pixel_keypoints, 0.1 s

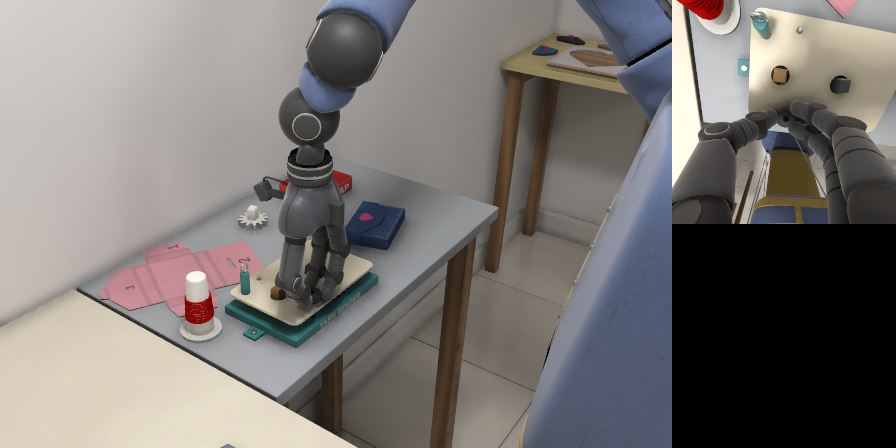R -35 94 1037, -1 87 50, 52 -42 74, 14, tips 0 -19 176, 15 17 178, -15 17 178. Camera 653, 1 -87 -49

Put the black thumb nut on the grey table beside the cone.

R475487499475602503477590496t500514495i500489496m500490497
